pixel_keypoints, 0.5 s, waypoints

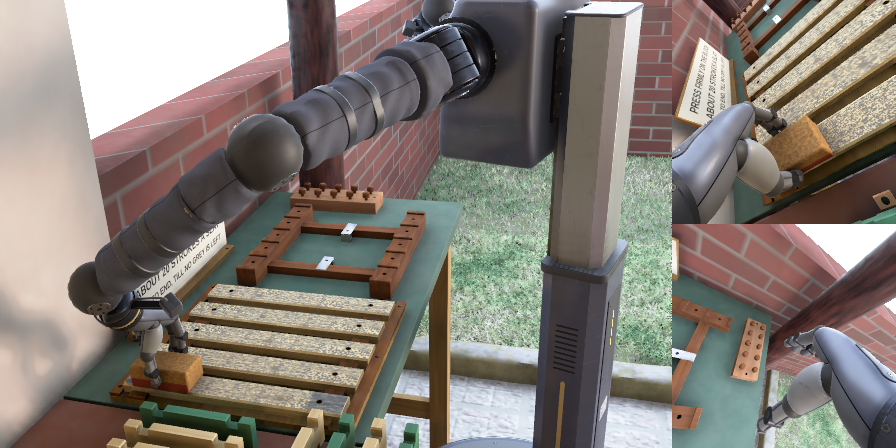R 135 -293 1701, 5 92 39, -83 -18 52, 96, tips 15 -12 123, 21 106 124, 4 106 125, -13 107 122, -28 104 102. L -269 225 1169, 6 92 40, -29 40 -87, 48, tips 16 -14 124, 24 -77 125, 7 -77 125, -10 -43 56, -22 -42 51. Base. Camera 691, -5 -92 -39

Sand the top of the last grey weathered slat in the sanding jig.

R555229500578312500535305500 L304614512306727517323700505t503455485i498522495m498522493r500501500l501500500 B500500500
